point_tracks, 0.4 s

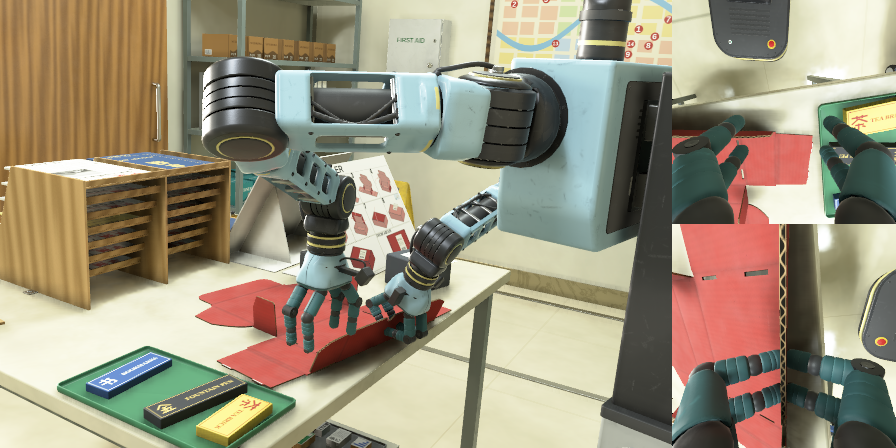R 98 207 1262, -36 79 49, 65 59 -48, 0, tips 19 -5 107, 19 7 107, -19 7 108, -19 -6 107. L -22 171 1052, -5 97 24, -67 15 -73, 81, tips 19 49 131, 19 -49 131, -19 -48 131, -19 49 131. Base. Camera 516, 5 -97 -23
0: (413.2, 284.8, 1.203)
1: (383.0, 328.5, 1.267)
2: (390.2, 335.6, 1.257)
3: (0.019, -0.005, 0.107)
4: (0.019, 0.007, 0.107)
5: (-0.019, 0.007, 0.108)
6: (-0.019, -0.006, 0.107)
10: (324.5, 258.3, 1.024)
11: (298.7, 339.6, 1.015)
12: (342.2, 322.6, 1.089)
13: (0.019, 0.049, 0.131)
14: (0.019, -0.049, 0.131)
15: (-0.019, -0.048, 0.131)
16: (-0.019, 0.049, 0.131)
base: (0.000, 0.000, 0.000)

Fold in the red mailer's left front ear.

0: (409.2, 283.4, 1.209)
1: (382.9, 330.5, 1.269)
2: (390.5, 337.0, 1.258)
3: (0.019, 0.005, 0.099)
4: (0.019, -0.008, 0.094)
5: (-0.019, -0.009, 0.094)
6: (-0.019, 0.009, 0.093)
10: (324.5, 260.2, 1.024)
11: (298.8, 341.4, 1.016)
12: (342.1, 324.5, 1.089)
15: (-0.019, -0.048, 0.132)
